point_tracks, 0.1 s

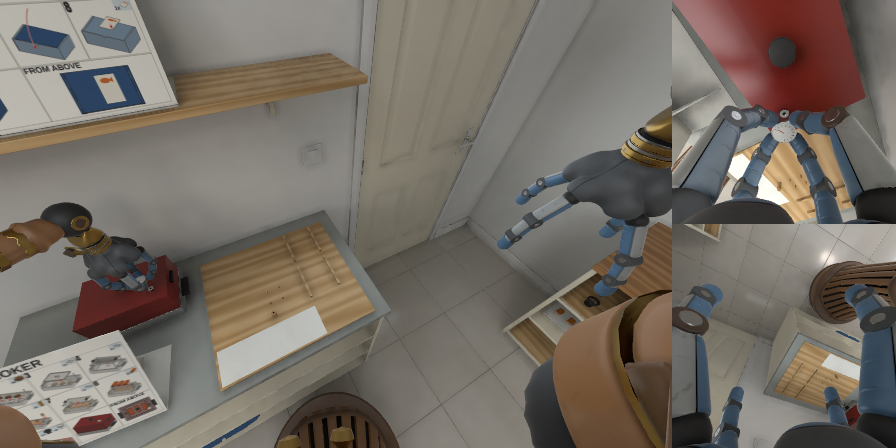R 436 24 480, 0 66 75, -99 9 -8, 195, tips 0 -110 179, 109 0 179, 0 109 179, -109 0 179. L -623 178 780, 0 66 75, -67 -56 49, 28, tips 0 23 179, 24 0 178, 0 -24 179, -24 0 179. Base. Camera 905, 0 -66 -75
0: (608.8, 188.3, 0.390)
1: (607.1, 229.9, 0.489)
2: (506.1, 240.8, 0.471)
3: (0.000, -0.110, 0.179)
4: (0.109, 0.000, 0.179)
5: (0.000, 0.109, 0.179)
6: (-0.109, 0.000, 0.179)
10: (113.7, 257.9, 0.690)
11: (137.0, 274.0, 0.791)
12: (141.1, 284.0, 0.768)
13: (0.000, 0.023, 0.179)
14: (0.024, 0.000, 0.178)
15: (0.000, -0.024, 0.179)
16: (-0.024, 0.000, 0.179)
base: (0.000, 0.000, 0.000)

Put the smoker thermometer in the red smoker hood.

0: (609.0, 188.3, 0.390)
1: (607.0, 230.0, 0.489)
2: (506.2, 240.7, 0.471)
10: (115.5, 259.4, 0.696)
11: (139.0, 276.7, 0.793)
12: (141.9, 283.5, 0.778)
13: (0.000, 0.012, 0.174)
14: (0.012, 0.001, 0.172)
15: (-0.001, -0.008, 0.171)
16: (-0.008, -0.001, 0.171)
